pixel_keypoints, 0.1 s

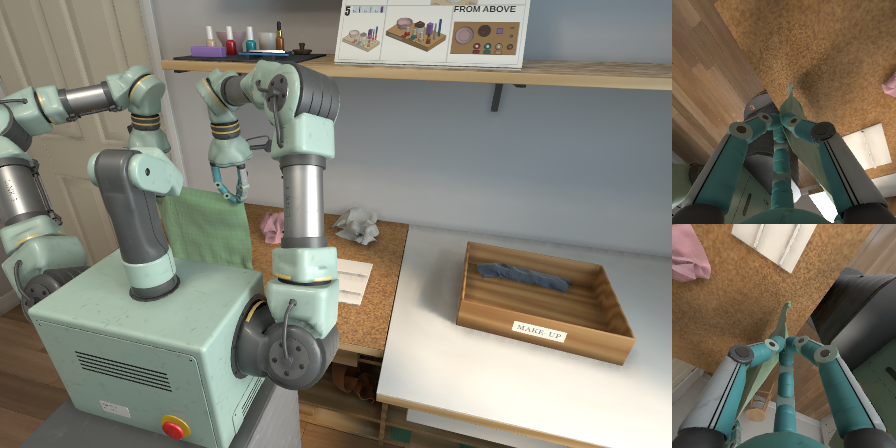R -234 -67 882, 1 84 55, -26 53 -81, 0, tips 0 -7 147, 6 5 148, -5 6 147. L -460 -97 933, -14 86 50, 25 -46 85, 0, tips 0 5 148, 5 -7 147, -6 -8 148. Base. Camera 666, 1 -88 -47

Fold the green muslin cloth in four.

R396399517407465519402473513t500514493i485490489m515488489 L316386516325450518317455512t500485492i487511490m516514489 B500500500
